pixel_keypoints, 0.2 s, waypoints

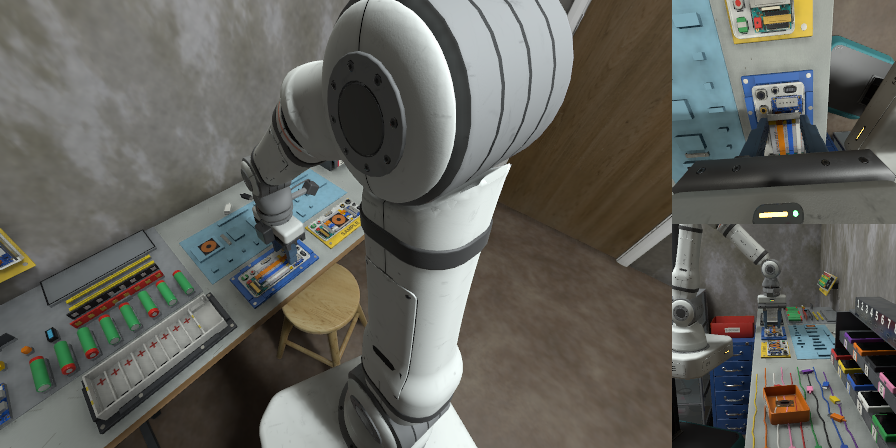R -116 64 647, 1 68 73, 71 51 -48, 42. Camera 557, 0 -68 -73

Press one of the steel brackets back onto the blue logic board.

R441491502442536498457556503
